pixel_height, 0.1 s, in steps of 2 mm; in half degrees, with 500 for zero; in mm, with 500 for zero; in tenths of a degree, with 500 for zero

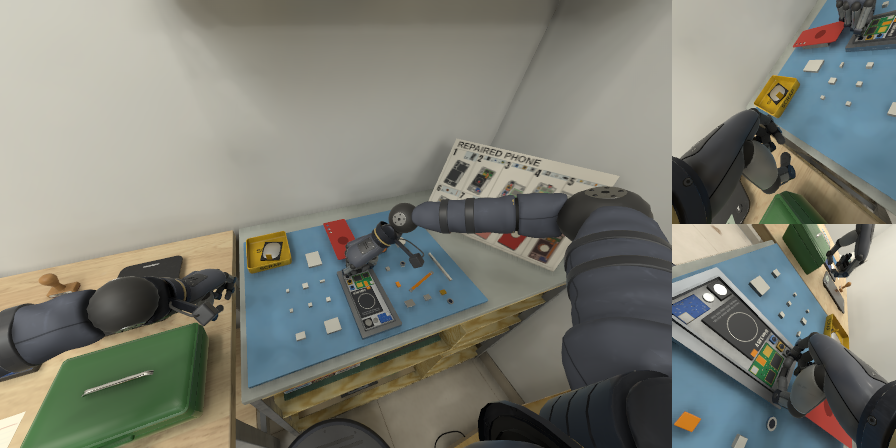R 66 554 391, -3 98 18, -94 4 -35, 7, tips 18 31 107, 18 62 108, 6 44 66, -10 41 59, -22 41 54. L -258 489 254, 0 100 0, -20 0 -98, 6, tips 18 -32 106, 18 -61 108, 7 -43 74, -10 -40 66, -21 -39 59. Base. Camera 1457, 0 68 73, 100 0 0

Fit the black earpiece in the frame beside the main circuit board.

R357271451500500499502t500498500i500502500m500500500r500500500l501499501 L224303484500500500501t500500500i500500500m500500500r500500500l500500500 B500500500
